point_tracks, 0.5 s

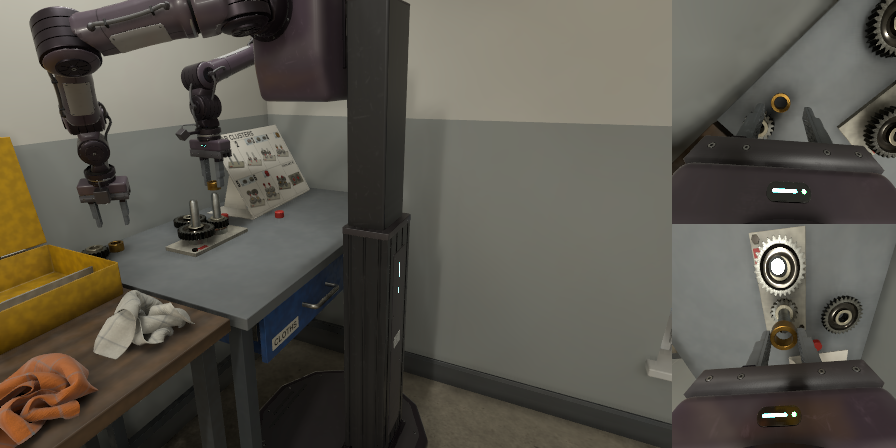R -349 -120 1204, 1 94 33, -89 -14 43, 37. L -596 -9 1126, -6 84 54, 96 -10 27, 55. Base. Camera 1237, -1 -95 -32
0: (208.3, 138.6, 1.164)
1: (220.7, 181.9, 1.191)
2: (205.5, 180.1, 1.216)
10: (101.3, 179.7, 1.061)
11: (127.4, 218.3, 1.136)
12: (96.6, 221.2, 1.116)
base: (0.000, 0.000, 0.000)

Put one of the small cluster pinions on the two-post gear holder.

0: (207.2, 138.9, 1.162)
1: (218.2, 182.2, 1.191)
2: (205.6, 180.6, 1.211)
10: (100.1, 179.6, 1.063)
11: (125.5, 218.1, 1.139)
12: (95.8, 221.0, 1.118)
